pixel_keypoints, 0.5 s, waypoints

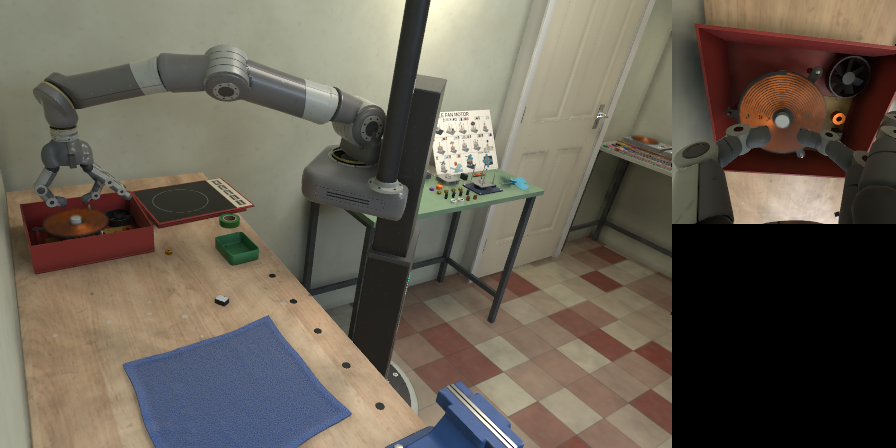R -675 -55 1286, -11 88 46, 80 -19 56, 32, tips 0 -28 158, 30 125 157, 0 26 160, -30 125 157. Base. Camera 1615, 12 -88 -46

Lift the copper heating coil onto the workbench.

R236430516232495517250491512t500500500i500500500m500500500r500499501
